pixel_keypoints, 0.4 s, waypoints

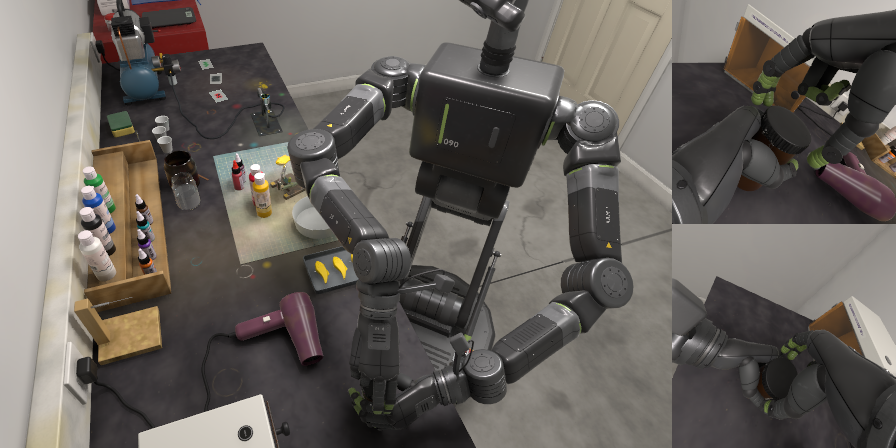R 78 269 779, -1 70 71, -6 71 -70, 75, tips 15 3 124, 24 95 125, 7 91 126, -9 39 62, -21 38 56. L 45 298 831, -82 -10 56, 50 -59 63, 22, tips 17 -26 123, 21 -65 125, 4 -60 123, -12 -63 120, -28 -74 109. Camera 856, 1 -70 -72

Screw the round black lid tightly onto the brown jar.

R550678500544696498544771502t500501500i500495500m500499500r500500503l500500502 L584772500529725502517757498t500502500i500498500m500497500r500497500l500497500
